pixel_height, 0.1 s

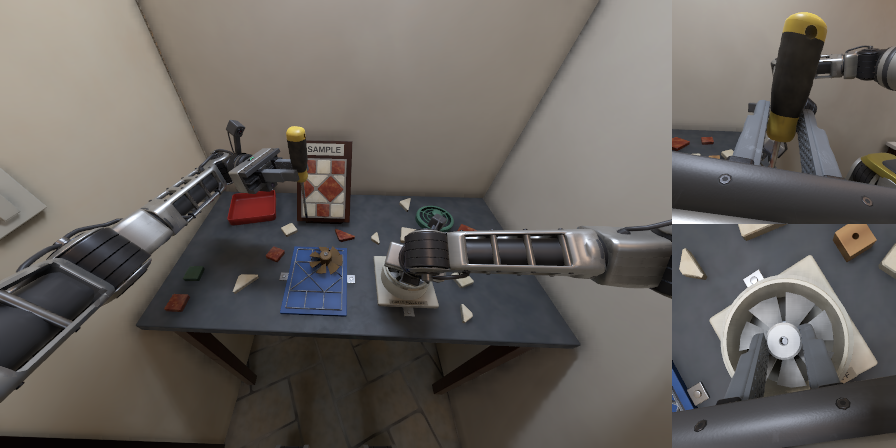R 175 457 308, 17 87 45, 93 0 -37, 30. L -75 232 377, 89 -22 -39, -40 0 -92, 27. Base. Head 0 45. Camera 524, 0 71 71, 100 0 0

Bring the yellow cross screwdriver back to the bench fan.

R407267066499500500514 L296170293500500500473 B500500500
